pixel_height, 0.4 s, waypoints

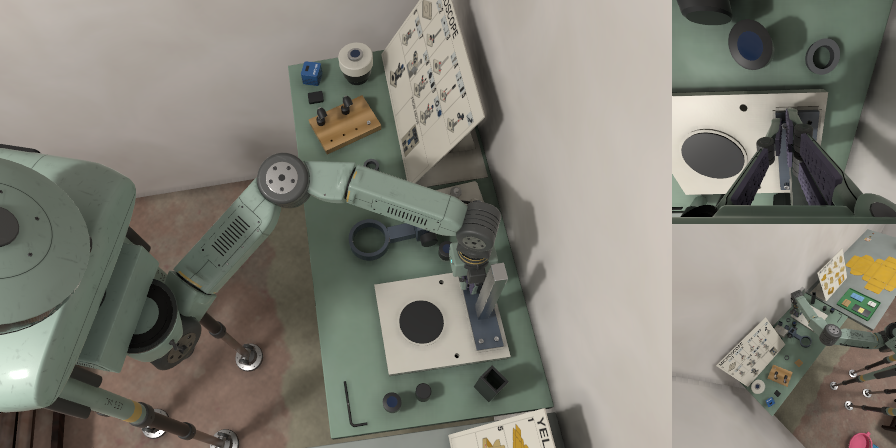R 163 1246 424, 1 100 -9, 100 -1 10, 4. Base. Camera 1295, -9 90 42, 100 10 0

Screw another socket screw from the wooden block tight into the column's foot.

R466281048501606491497 B500500500
